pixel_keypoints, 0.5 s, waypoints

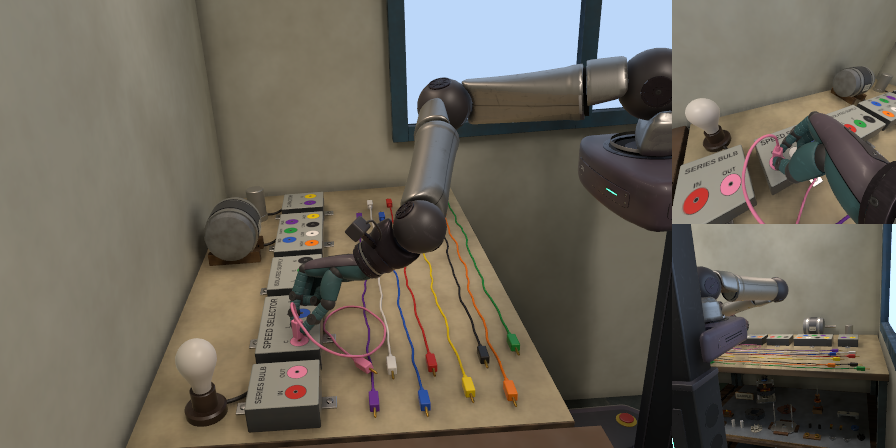R -53 152 940, -41 91 2, -72 -33 61, 1, tips 17 35 124, 16 57 125, 6 45 62, -10 43 56, -22 42 51. Base. Camera 580, -8 -91 -40

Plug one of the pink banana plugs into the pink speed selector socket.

R488549482471661508464654505t503532484i507468482m500500500r500499500l501500501 B500500500
